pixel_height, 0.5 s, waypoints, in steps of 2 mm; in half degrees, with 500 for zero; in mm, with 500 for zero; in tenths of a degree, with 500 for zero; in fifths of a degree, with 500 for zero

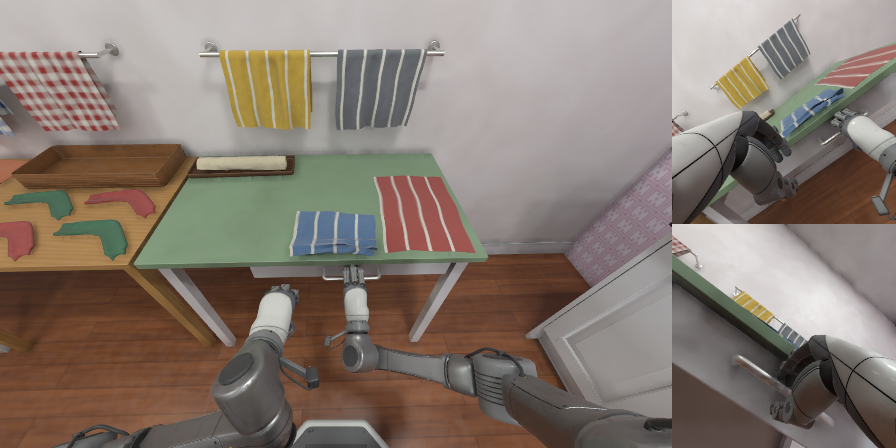R 44 708 446, -1 38 93, -1 -93 38, 31, tips 15 27 134, 25 75 135, 6 74 135, -12 74 131. L -104 560 257, 0 93 37, -1 37 -93, 32, tips 15 -27 134, 25 -75 136, 6 -75 135, -11 -75 132. Base. Head 0 46. Camera 1427, 0 72 70, 100 0 0

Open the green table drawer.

R348276360500500500486t501507500i500492500m500490500r500490500 L290312434500500500501t500500500i500500500m500500500r500501500 B500500500
